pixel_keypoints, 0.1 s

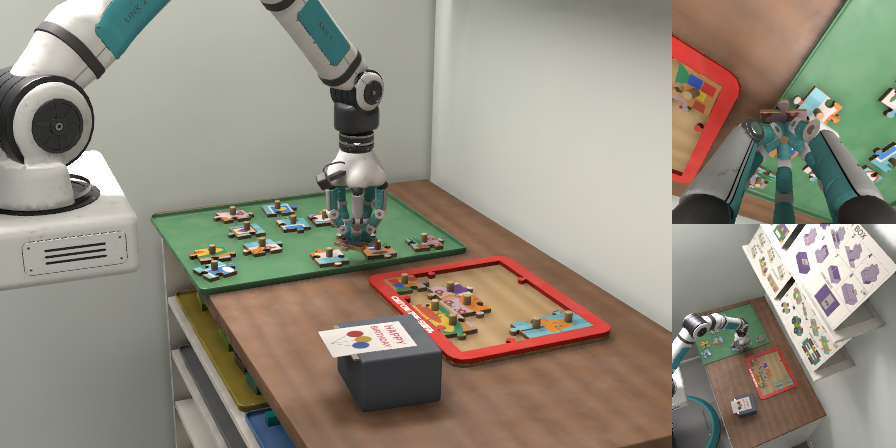R 35 13 1703, 0 94 35, -3 -35 94, 6, tips 0 -10 146, 10 -3 146, 7 9 147, -7 10 147, -11 -3 146. Base. Camera 1423, 0 -94 -34

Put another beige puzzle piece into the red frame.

R540423474537528472541519475t500516490i478507484m485481483r515479482l523508483 B500500500
